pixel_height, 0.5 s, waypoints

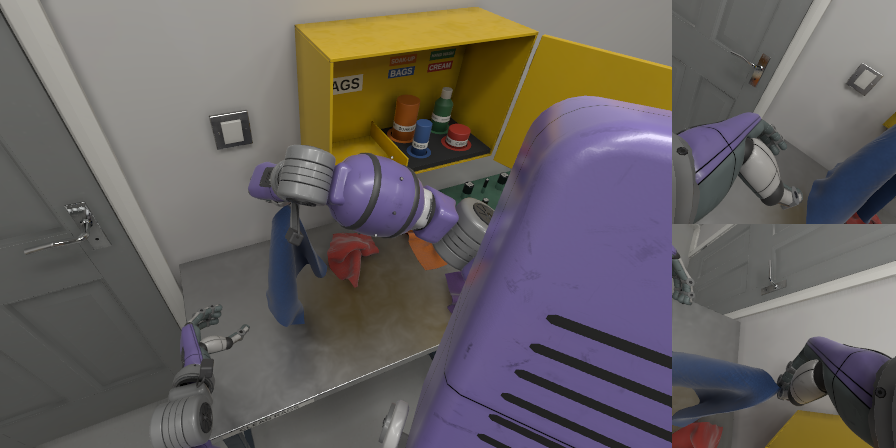R -88 453 522, 24 79 57, -92 0 39, 0, tips 12 45 124, 22 48 125, 3 51 126, -12 47 122. L -203 653 378, 49 42 76, 84 0 -54, 60, tips 15 -9 124, 21 -84 125, 4 -84 125, -13 -85 121. Base. Camera 824, 1 70 71, 100 -2 0

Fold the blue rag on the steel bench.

R284199371t508537478i496477487m502486492r500500500 L228319171500500500501t500500500i500500500m500500500r500500500
